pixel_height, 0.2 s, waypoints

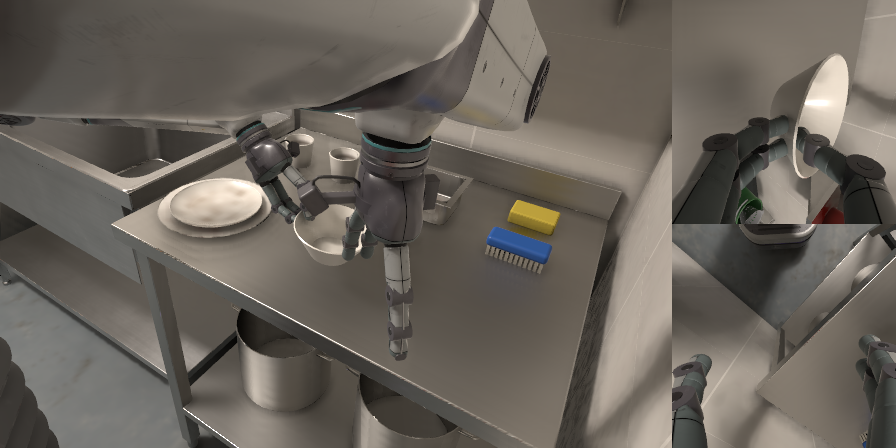R 59 325 360, 0 100 0, -22 0 98, 126, tips 0 -75 146, 12 74 147, -12 74 147. L -37 446 682, 57 70 -43, 56 -71 -42, 0, tips 0 14 145, 12 -2 145, -12 -2 145. Camera 560, 3 56 83, 100 -5 0

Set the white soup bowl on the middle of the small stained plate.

R375288235500500500500 L282203115499504499500t500476487i500515493m500515492
